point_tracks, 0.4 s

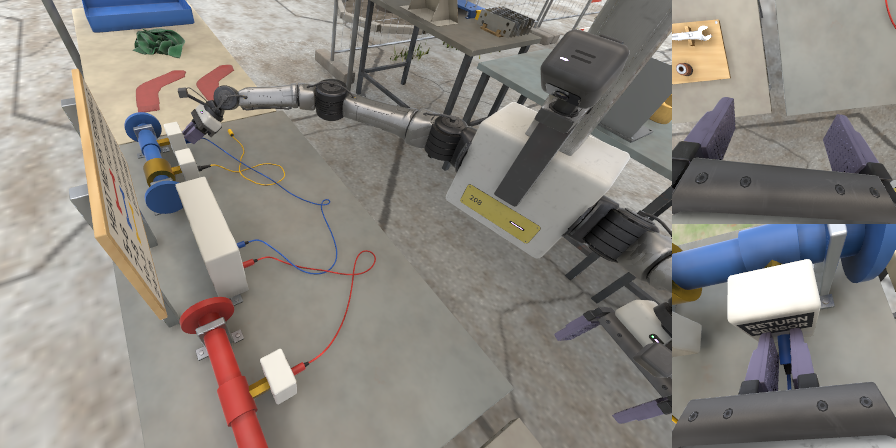R -470 -284 1030, -75 65 14, -49 -69 53, 16. L 350 196 428, -46 67 58, -25 -73 64, 94. Base. Camera 710, 8 -65 -76
0: (215.0, 109.0, 1.013)
1: (190.6, 138.1, 1.021)
2: (187.8, 132.1, 1.040)
10: (696.7, 326.5, 0.358)
11: (566.0, 329.6, 0.464)
12: (632.5, 417.2, 0.391)
base: (0.000, 0.000, 0.000)

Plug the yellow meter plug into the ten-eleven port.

0: (216.2, 107.5, 1.012)
1: (192.4, 137.8, 1.016)
2: (188.5, 129.6, 1.043)
10: (696.9, 326.8, 0.358)
11: (566.2, 329.8, 0.464)
12: (632.7, 417.3, 0.391)
